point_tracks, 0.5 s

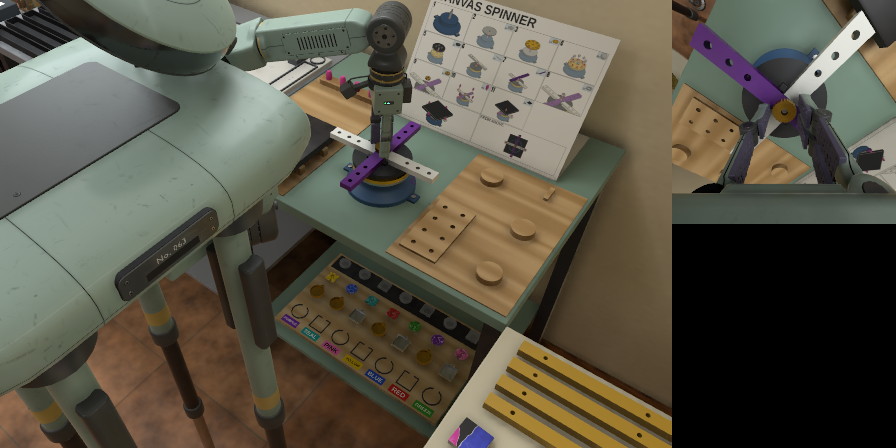R 95 -165 1187, 1 70 71, -7 -71 70, 36. Base. Camera 836, -1 -70 -71
0: (384.9, 89.5, 1.102)
1: (383.8, 149.7, 1.168)
2: (380.4, 132.7, 1.207)
base: (0.000, 0.000, 0.000)

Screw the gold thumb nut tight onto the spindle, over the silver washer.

0: (384.9, 89.5, 1.103)
1: (391.5, 147.7, 1.172)
2: (372.7, 134.6, 1.203)
